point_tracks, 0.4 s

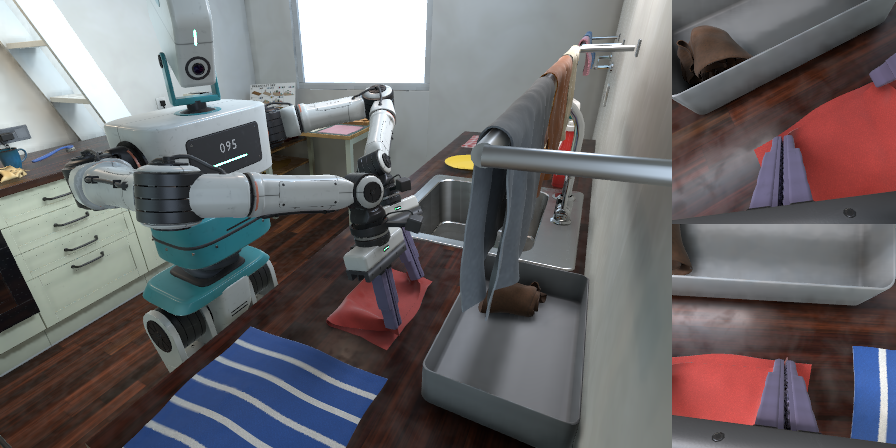R 107 183 741, 25 92 29, -60 38 -70, 2. L 179 111 876, 36 93 0, -80 31 -51, 2. Base. Camera 1444, -6 -90 -44
0: (377.8, 262.6, 0.706)
1: (394.5, 316.0, 0.749)
2: (388.6, 322.5, 0.733)
10: (395.4, 222.6, 0.876)
11: (411.5, 274.3, 0.870)
12: (418.3, 270.7, 0.881)
base: (0.000, 0.000, 0.000)

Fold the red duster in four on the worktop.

0: (380.0, 272.7, 0.713)
1: (396.7, 325.5, 0.753)
2: (391.5, 331.5, 0.739)
10: (396.7, 231.5, 0.883)
11: (413.2, 282.7, 0.876)
12: (419.4, 279.3, 0.886)
